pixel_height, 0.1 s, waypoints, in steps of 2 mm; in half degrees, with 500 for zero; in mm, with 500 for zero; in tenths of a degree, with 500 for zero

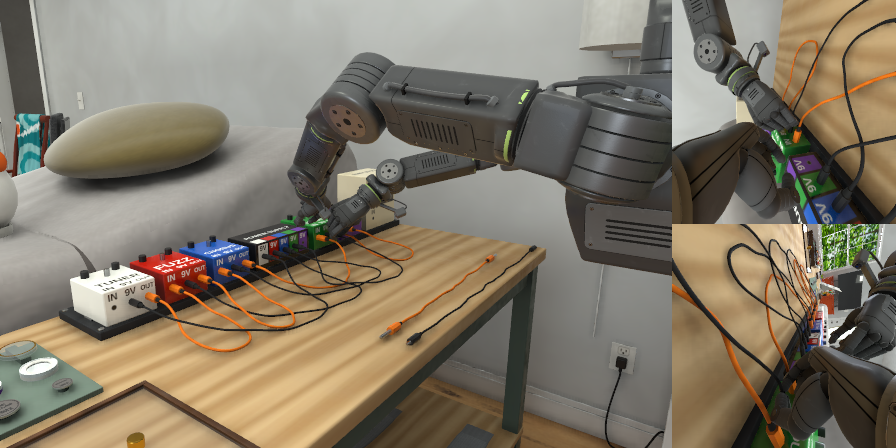R -5 332 1170, -49 79 37, -61 0 -79, 0, tips 14 30 91, 16 45 92, 5 37 56, -8 35 50, -18 34 46. L -73 276 1084, -51 76 39, -61 0 -79, 7, tips 14 -26 90, 15 -54 92, 5 -37 62, -9 -34 56, -18 -33 50. Base. Camera 1135, 0 25 97, 100 1 0

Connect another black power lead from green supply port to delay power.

R335236403500500500506t500495500i499508499m500500506r500499503l501498503 L304222431500500500501t500501500i500500500m500500499l500500499 B500500500
